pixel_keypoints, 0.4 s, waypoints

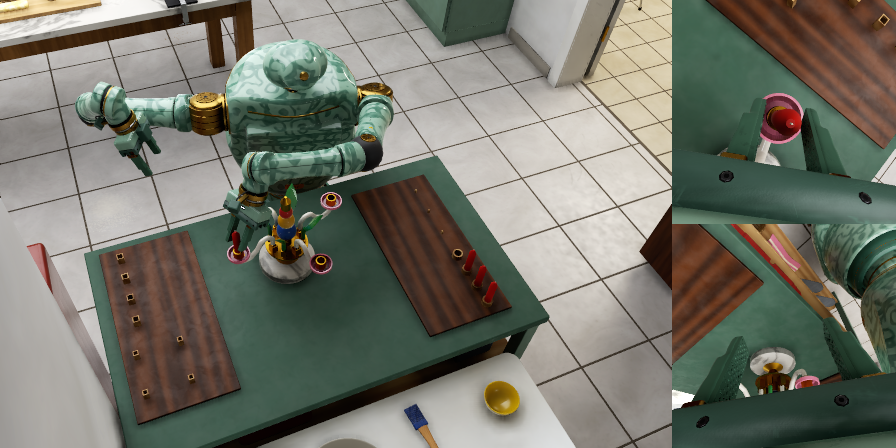R -487 -168 1736, 30 62 72, 11 -78 62, 70. L -245 43 1622, -34 83 45, -76 -52 38, 34. Base. Camera 1509, 4 -63 -78

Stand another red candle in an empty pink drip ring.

R292355500311422500321386500 L426434479403488481420508479 B500500500
